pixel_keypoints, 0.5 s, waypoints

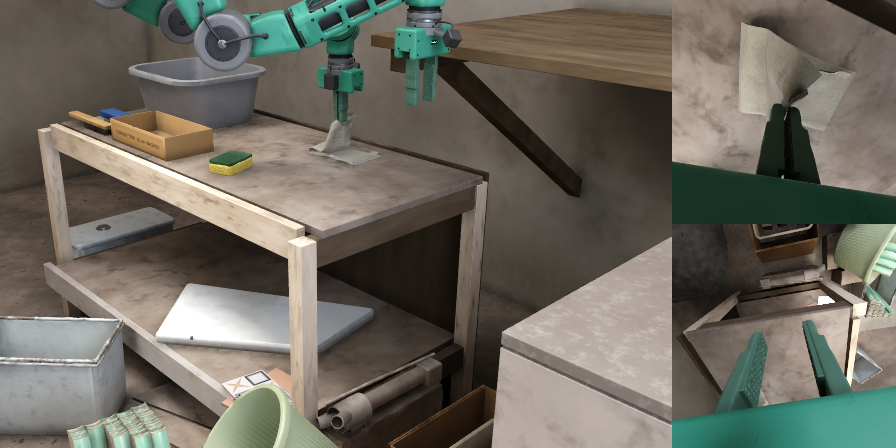R 157 -227 1430, 0 93 37, -67 27 -69, 41. L 12 -252 1924, 1 93 36, 74 24 -63, 4. Base. Camera 1181, 0 -93 -36

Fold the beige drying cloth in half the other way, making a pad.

R586220500592314500573322500 L472271536476341534467339536 B500500500
